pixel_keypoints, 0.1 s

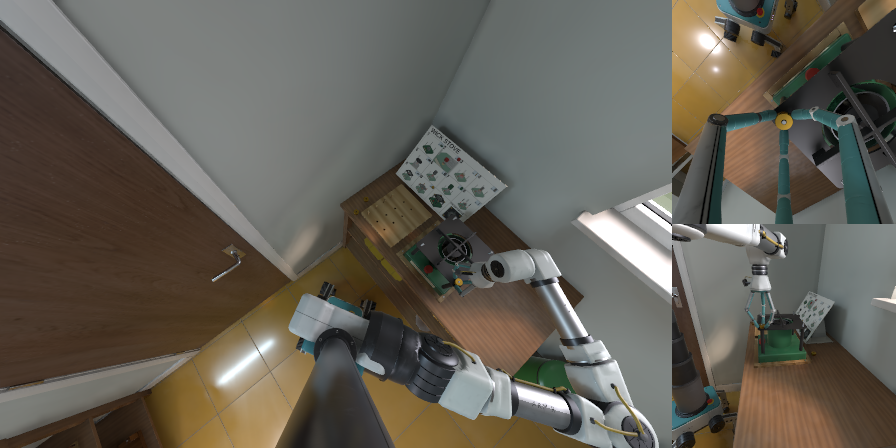R 468 221 919, 1 37 93, 55 -78 30, 27, tips 0 -20 199, 17 10 199, -17 10 199. Base. Camera 1137, -1 -37 -93

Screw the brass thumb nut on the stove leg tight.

R638577499620589503623580496t500515496i481489493m518490494 B500500500
